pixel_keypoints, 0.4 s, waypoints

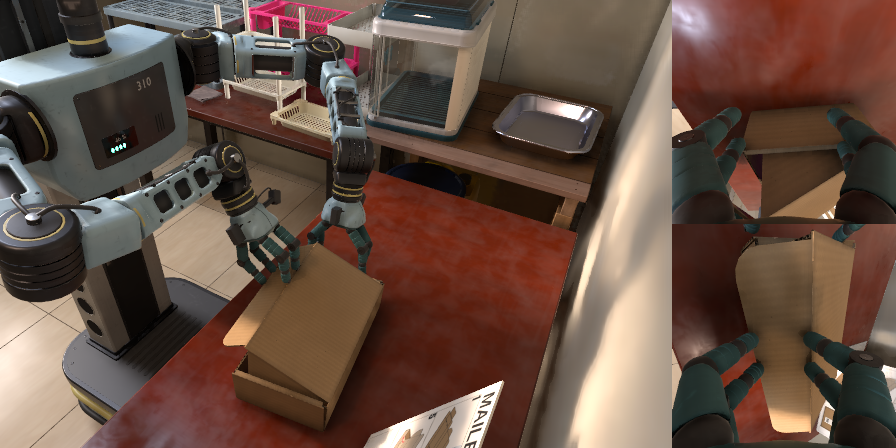R -106 85 883, 40 84 36, 79 -12 -60, 43, tips 18 -32 131, 19 27 130, -19 30 132, -19 -30 131. L 2 71 1003, -14 92 37, 89 28 -37, 83, tips 19 50 131, 19 -50 131, -19 -50 133, -19 66 128. Base. Camera 1352, 2 -79 -61

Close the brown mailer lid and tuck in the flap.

R405504533433586520455575512t501505500i500510502m500501500r500499500 L508473502519564505479542502t500500500i500500500m500500499r500472505 B500500500
